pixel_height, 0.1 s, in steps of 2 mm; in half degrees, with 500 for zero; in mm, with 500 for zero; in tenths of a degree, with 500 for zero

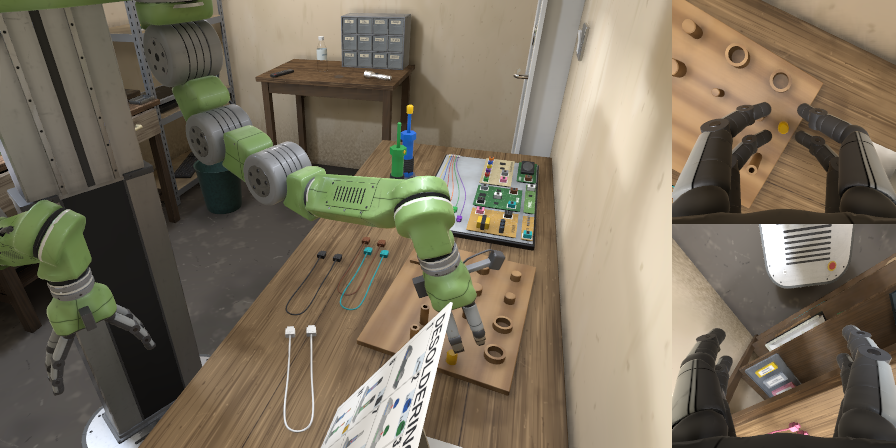R -414 586 555, 0 100 0, 78 0 63, 126, tips 18 -74 147, 18 74 147, -18 74 147, -18 -74 147. L 197 546 559, 34 94 1, 3 0 -100, 28, tips 18 22 146, 18 -22 147, -18 -22 146, -18 22 146. Base. Camera 1427, -1 51 86, 100 3 0

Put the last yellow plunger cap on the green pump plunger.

R102357421 L463334436500500500501t500500500i500500499m500500500r500501500 B500500500
